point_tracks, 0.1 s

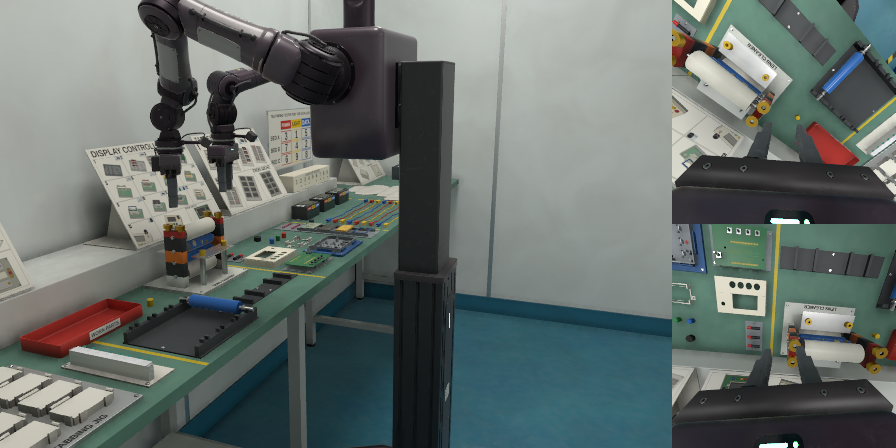R -315 -107 1695, 1 97 23, -21 22 -95, 34. L -405 -57 1479, 1 98 22, 23 21 -95, 34. Base. Camera 525, -1 -97 -22
0: (222.7, 143.5, 1.667)
1: (228.4, 184.1, 1.721)
2: (221.1, 187.3, 1.669)
10: (169.2, 152.0, 1.452)
11: (172.1, 202.2, 1.453)
12: (172.9, 198.4, 1.504)
base: (0.000, 0.000, 0.000)

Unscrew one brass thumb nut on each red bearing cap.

0: (222.9, 143.4, 1.667)
1: (228.5, 184.1, 1.720)
2: (221.2, 187.2, 1.668)
10: (169.4, 151.9, 1.452)
11: (172.2, 202.1, 1.452)
12: (173.0, 198.3, 1.504)
base: (0.007, 0.002, 0.001)
